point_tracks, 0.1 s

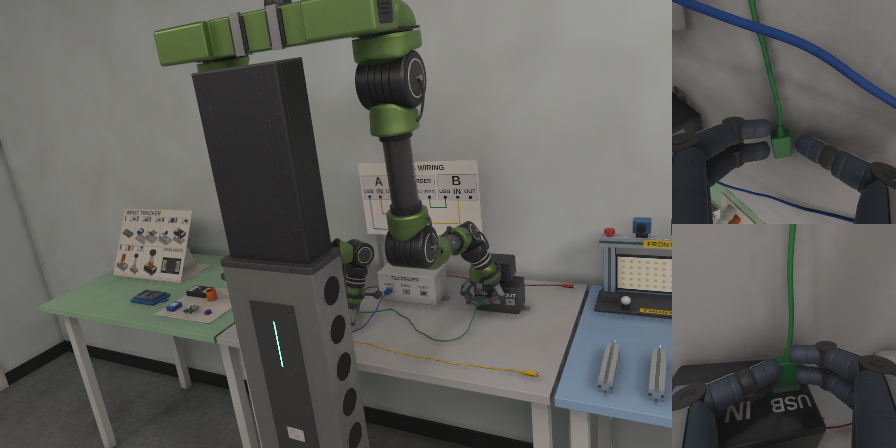R 432 241 1702, 2 86 51, -94 -16 30, 8, tips 0 -11 126, 12 12 129, -12 16 132. L 54 289 1817, -2 68 73, -13 72 -68, 21, tips 0 19 129, 12 -19 131, -12 -19 131. Base. Camera 1576, -15 -94 -29
0: (484.1, 270.7, 1.641)
1: (484.3, 304.4, 1.698)
2: (474.8, 302.6, 1.706)
3: (0.000, -0.011, 0.126)
4: (0.012, 0.012, 0.129)
5: (-0.012, 0.016, 0.132)
10: (353.4, 291.2, 1.729)
11: (351.0, 318.9, 1.803)
12: (352.5, 308.3, 1.831)
13: (0.000, 0.019, 0.129)
14: (0.012, -0.019, 0.131)
15: (-0.012, -0.019, 0.131)
base: (0.000, 0.000, 0.000)

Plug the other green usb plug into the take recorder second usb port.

0: (484.2, 270.9, 1.640)
1: (483.0, 304.4, 1.698)
2: (476.2, 303.1, 1.704)
3: (0.000, 0.007, 0.113)
4: (0.012, -0.002, 0.121)
5: (-0.012, -0.005, 0.120)
10: (353.4, 291.5, 1.731)
11: (350.9, 319.2, 1.805)
12: (352.4, 308.5, 1.833)
13: (0.000, 0.020, 0.130)
15: (-0.012, -0.018, 0.131)
